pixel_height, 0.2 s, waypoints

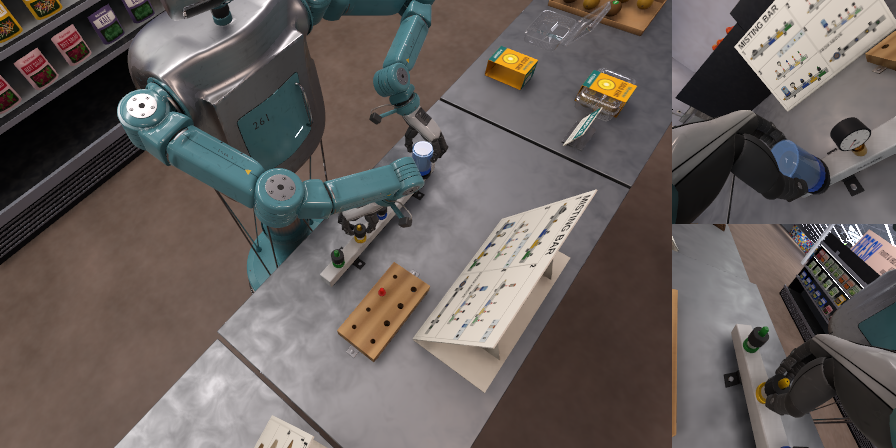R -26 957 568, -1 100 0, -100 -1 4, 28, tips 15 24 125, 21 68 126, 4 66 126. L 152 922 778, 0 100 0, -86 0 51, 52, tips 16 -12 125, 21 -79 126, 4 -78 126. Base. Camera 1049, -8 85 52, 100 9 0

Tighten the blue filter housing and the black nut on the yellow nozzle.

R359229092500501500483t501511498i499493499m500499500 L422152127500501500498t500500500i500506500m500499500 B500500500
